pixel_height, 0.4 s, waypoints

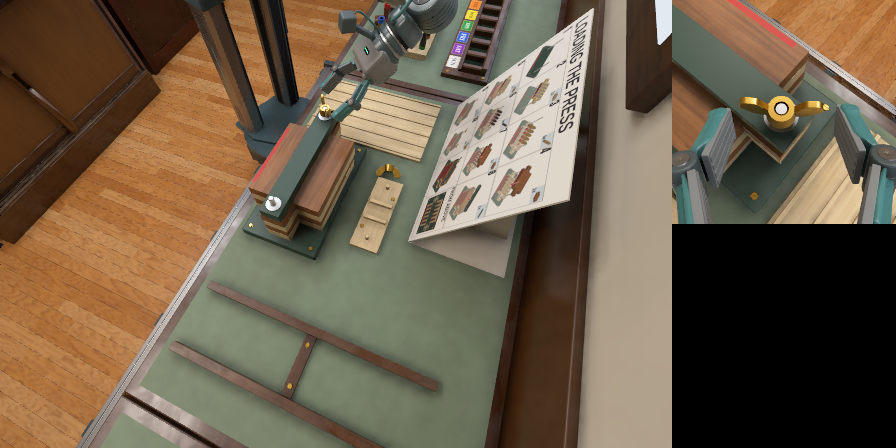R -25 426 493, -73 65 -20, -31 -6 95, 68. Base. Camera 580, -4 89 45, 100 4 0

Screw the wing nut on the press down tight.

R332092164560434469500 B500500500
